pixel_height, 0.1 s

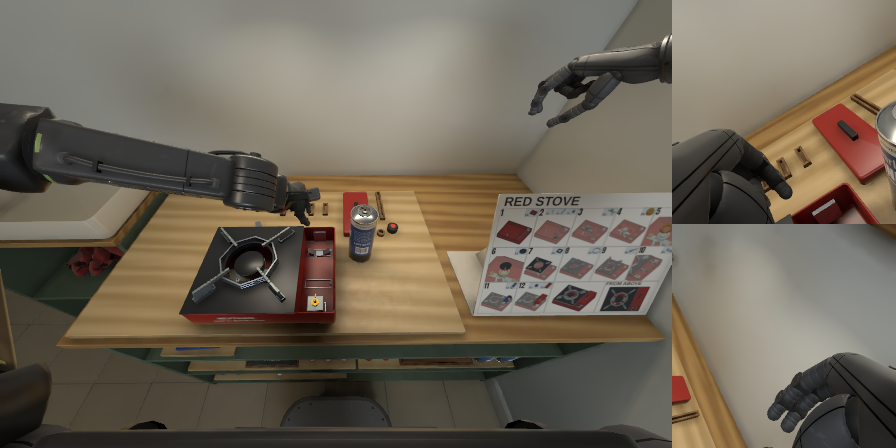R 353 160 389, -17 95 26, -51 -31 81, 20, tips 13 23 104, 20 56 106, 5 56 105, -8 34 56, -18 33 50. L -68 363 352, 24 97 2, 2 2 -100, 14, tips 12 -20 104, 13 -58 105, 6 -36 62, -8 -34 55, -18 -33 50. Base. Head 0 48. Camera 566, -1 74 67, 100 1 0

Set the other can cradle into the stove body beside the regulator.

R543111409500500499499t500500500m500500500r500500500l500500500 L304215202500500499499t500500500i500501500m500500500r500500500l500500500 B485547502
